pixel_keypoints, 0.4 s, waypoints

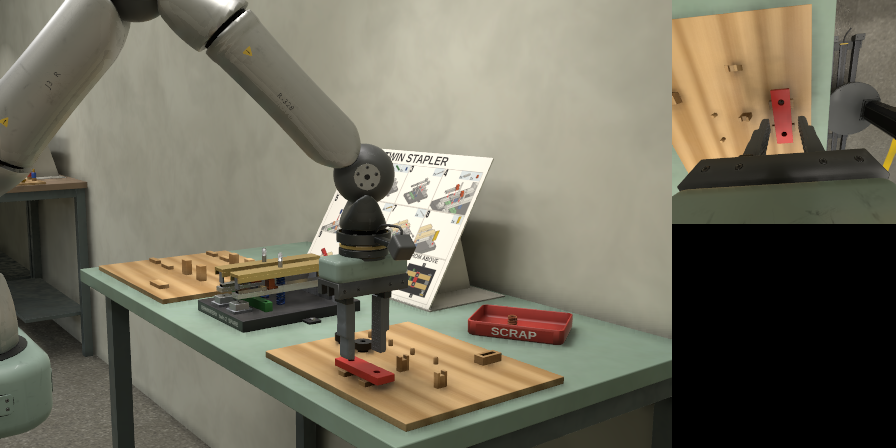R 35 158 1032, 0 99 15, -82 9 -56, 40. Base. Camera 373, 0 -99 -16

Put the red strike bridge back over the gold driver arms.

R526577506
